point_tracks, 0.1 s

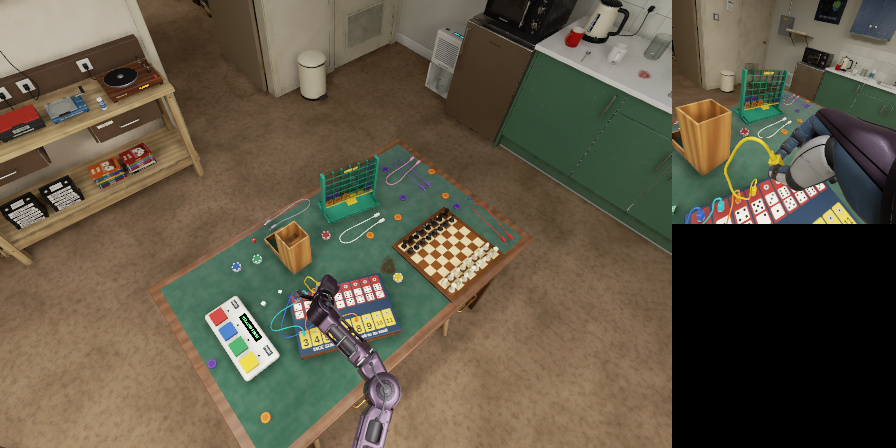R -55 203 1274, -32 19 93, 56 -75 34, 1, tips 12 30 104, 14 49 105, 6 38 53, -9 36 47, -18 35 43. Base. Camera 1472, 0 -59 -81
0: (329.5, 282.1, 1.162)
1: (316.9, 286.2, 1.270)
2: (320.5, 281.1, 1.277)
3: (0.012, 0.030, 0.104)
4: (0.014, 0.049, 0.105)
5: (0.006, 0.038, 0.053)
6: (-0.009, 0.036, 0.047)
7: (-0.018, 0.035, 0.043)
base: (0.000, 0.000, 0.000)

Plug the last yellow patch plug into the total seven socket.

0: (325.8, 286.6, 1.173)
1: (310.0, 286.2, 1.278)
2: (314.0, 281.8, 1.285)
3: (0.015, 0.045, 0.099)
4: (0.016, 0.035, 0.100)
